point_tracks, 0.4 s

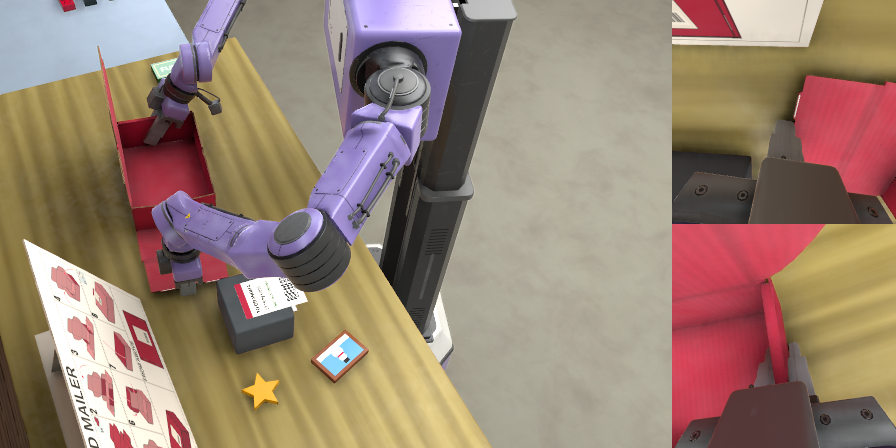R -400 -191 1704, -56 64 52, -29 -74 61, 13. L -278 120 1477, -8 61 78, -28 -77 57, 0. Base. Camera 2044, 7 -62 -78
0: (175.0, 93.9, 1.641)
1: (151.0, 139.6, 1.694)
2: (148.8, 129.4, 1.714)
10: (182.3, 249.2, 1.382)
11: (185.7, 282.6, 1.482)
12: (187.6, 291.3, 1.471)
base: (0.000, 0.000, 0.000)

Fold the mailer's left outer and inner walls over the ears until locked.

0: (176.1, 97.5, 1.645)
1: (150.7, 140.8, 1.701)
2: (149.1, 133.1, 1.715)
10: (191.7, 231.8, 1.355)
11: (178.5, 256.7, 1.457)
12: (180.6, 266.6, 1.449)
